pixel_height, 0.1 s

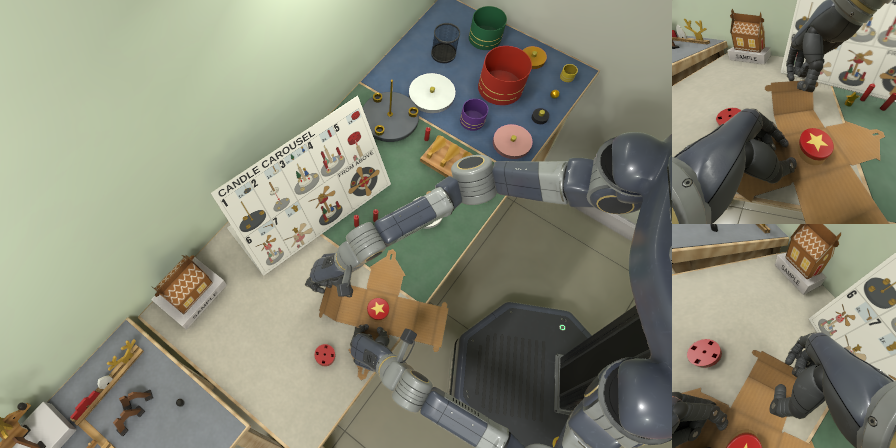R -80 1301 433, 13 96 -26, -95 19 24, 20, tips 16 21 106, 17 70 107, 6 43 74, -10 40 66, -21 39 59. L 17 1348 356, 15 76 63, 97 1 -23, 10, tips 16 -29 124, 15 -64 126, 6 -44 74, -10 -40 66, -21 -39 60. Base. Camera 1363, -5 90 43, 100 5 0

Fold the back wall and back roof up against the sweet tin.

R334293066500500496499t500501500i500500499m500500500r500500500l500499500 L371329009499500500501t495499499i499496500m499500500r500500500l500500500 B500500500
